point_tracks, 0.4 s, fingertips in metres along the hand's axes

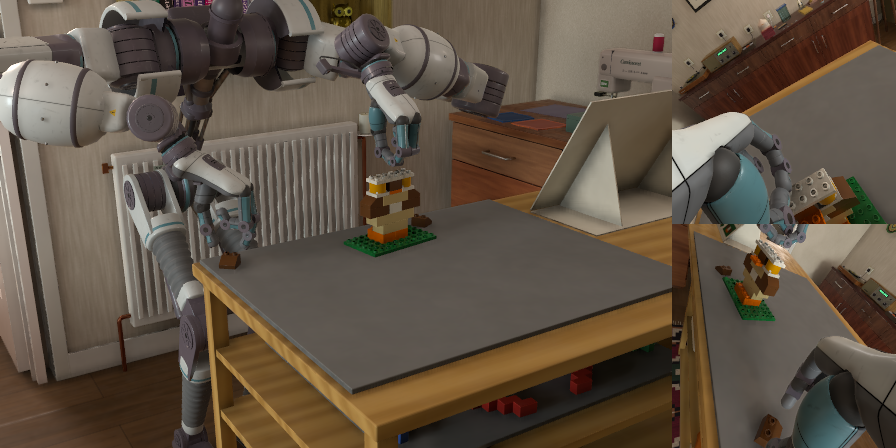R -195 26 1456, 2 95 31, 98 5 -21, 23, tips 21 28 153, 22 88 155, 9 54 93. L 112 -113 1533, 2 94 33, -64 -24 73, 0, tips 24 -49 132, 32 -63 134, 9 -56 81. Base. Camera 546, -2 -95 -32
0: (223.6, 173.4, 1.419)
1: (216.9, 236.7, 1.461)
2: (239.3, 237.9, 1.452)
3 thumb: (0.021, 0.028, 0.153)
4 index: (0.022, 0.088, 0.155)
5 middle: (0.009, 0.054, 0.093)
10: (393.7, 101.8, 1.494)
11: (389.7, 163.2, 1.541)
12: (396.8, 165.1, 1.526)
13 thumb: (0.024, -0.049, 0.132)
14 index: (0.032, -0.063, 0.134)
15 middle: (0.009, -0.056, 0.081)
base: (0.000, 0.000, 0.000)

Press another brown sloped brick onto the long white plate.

0: (223.5, 173.4, 1.419)
1: (217.0, 236.7, 1.461)
2: (239.1, 237.8, 1.452)
3 thumb: (0.022, 0.028, 0.153)
5 middle: (0.008, 0.054, 0.093)
10: (417.4, 103.6, 1.571)
11: (407.4, 161.0, 1.624)
12: (424.9, 164.6, 1.597)
13 thumb: (0.023, -0.027, 0.133)
14 index: (0.025, -0.090, 0.135)
15 middle: (0.009, -0.054, 0.093)
